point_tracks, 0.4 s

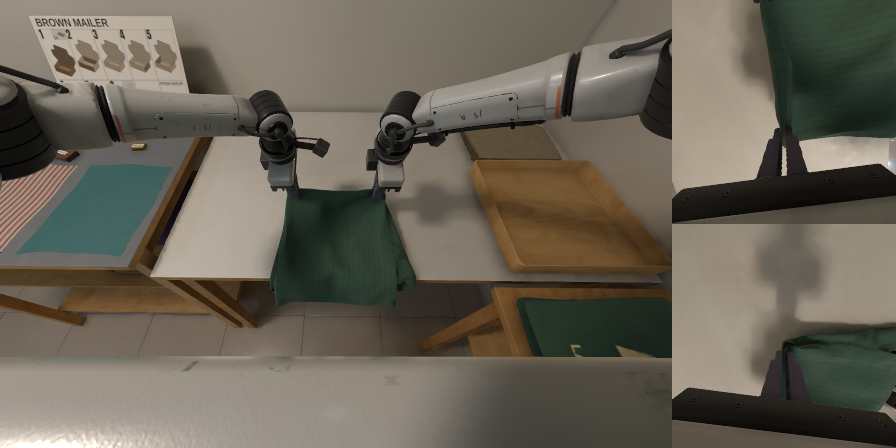R 109 -85 647, 0 35 94, 0 94 -35, 7. L -110 -86 648, 0 36 93, 0 93 -36, 7. Base. Head 0 56. Camera 1360, 0 -56 -83
0: (385.3, 164.6, 0.535)
1: (376.1, 186.3, 0.652)
2: (376.7, 195.5, 0.642)
10: (284.8, 164.2, 0.536)
11: (293.1, 195.2, 0.643)
12: (293.8, 186.0, 0.652)
base: (0.000, 0.000, 0.000)
head: (0.002, 0.979)

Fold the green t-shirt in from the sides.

0: (382.2, 165.7, 0.567)
1: (374.0, 185.3, 0.684)
2: (374.5, 194.3, 0.675)
10: (287.9, 165.8, 0.568)
11: (295.5, 194.5, 0.676)
12: (296.0, 185.6, 0.685)
head: (0.003, 0.977)
